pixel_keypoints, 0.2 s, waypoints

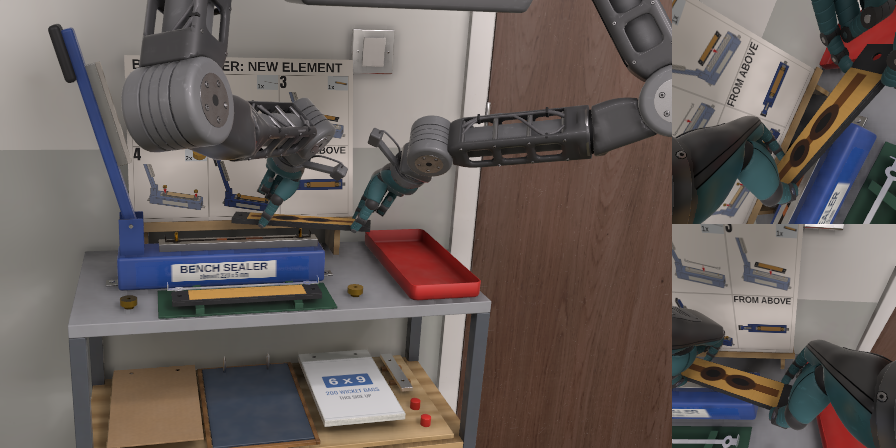R 38 -6 1334, -54 80 28, 5 -30 95, 23, tips 15 21 124, 15 72 125, 6 45 63, -10 43 55. L -123 -14 1341, -48 82 30, -6 31 -95, 22, tips 15 -21 124, 15 -73 125, 6 -45 63, -10 -42 56. Base. Camera 504, 4 -95 -29

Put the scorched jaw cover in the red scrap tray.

R586416486547502498549495487t500510498i501490498m500500500r500500500 L490402503457489513461482502t501490498i501510498m500500500r500501500 B500500500
